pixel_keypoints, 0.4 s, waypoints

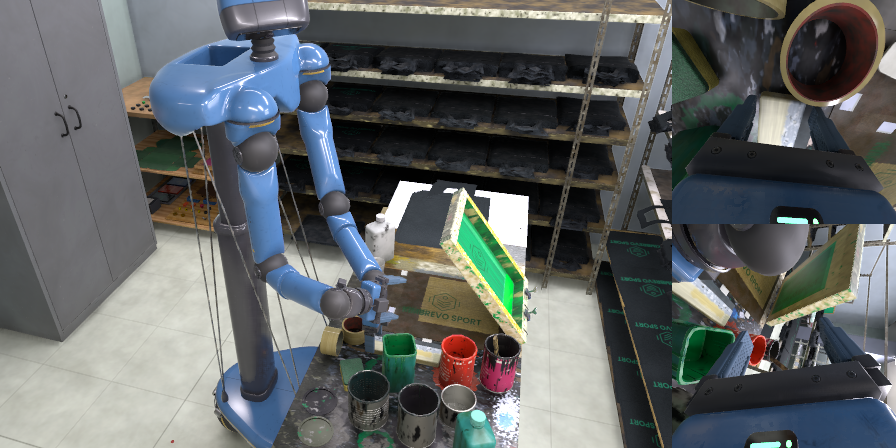R 164 202 1518, 74 2 67, 19 -97 -18, 94. L 117 359 1729, 2 85 53, 33 -51 79, 74. Base. Camera 1255, -2 -85 -53

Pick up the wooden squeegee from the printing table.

R528613500 L537626500539661491534679509 B500500500
